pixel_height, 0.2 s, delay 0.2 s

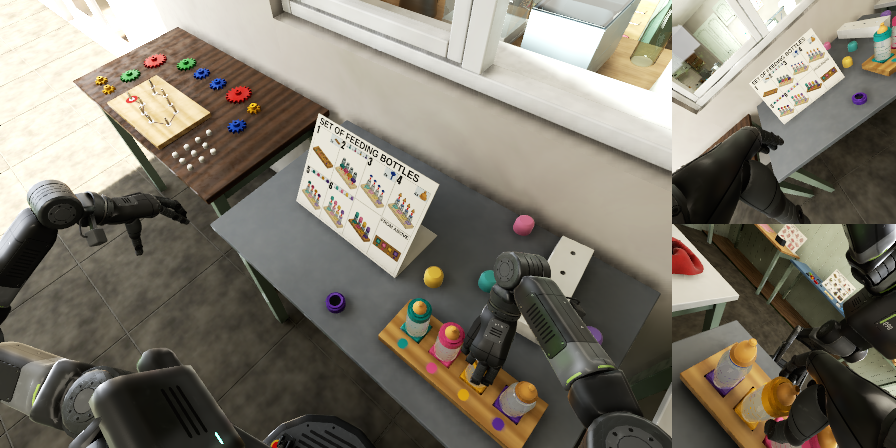R 227 831 235, -1 100 0, -51 -1 -86, 60, tips 15 9 124, 24 84 125, 6 84 125, -10 41 66, -22 39 60. L -462 680 492, 1 100 0, -72 0 -69, 96, tips 15 12 123, 21 -106 124, 4 -106 125, -13 -107 122, -28 -104 102. Base. Camera 974, -8 81 58, 100 10 0

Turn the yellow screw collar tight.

R486361142500498499501t500500500i500500500m500500500r500500500l500500500 L161234293 B500500500
